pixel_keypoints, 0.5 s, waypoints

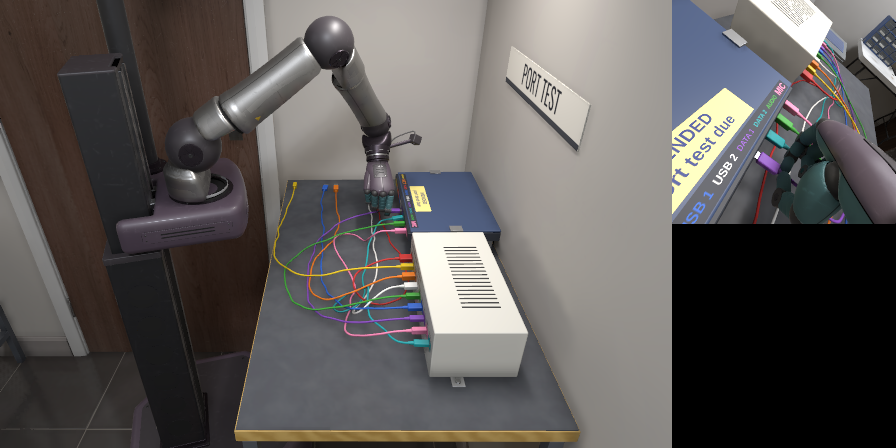R 130 -28 1303, 4 84 54, 2 54 -84, 0, tips 18 39 106, 19 52 108, 7 44 63, -10 43 56, -22 41 51. Base. Camera 710, -1 -85 -52

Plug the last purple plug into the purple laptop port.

R552421497551478500552484500t504525481i506477480m500500501r500500501l500500500 B500500500
